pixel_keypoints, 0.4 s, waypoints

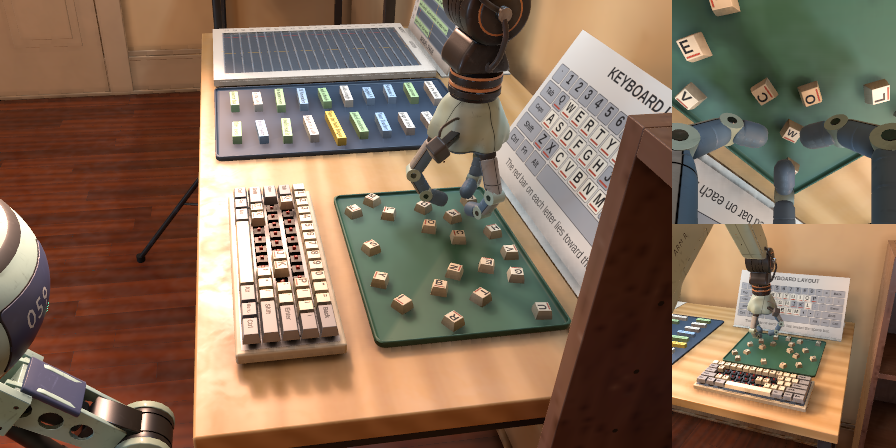R 155 -24 856, -1 84 55, -47 -49 74, 29, tips 0 -23 133, 19 11 132, -20 12 132. Base. Camera 480, 1 -83 -55

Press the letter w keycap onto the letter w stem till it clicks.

R628359513628497517610476508t500506500i496497500m504497500 B500500500
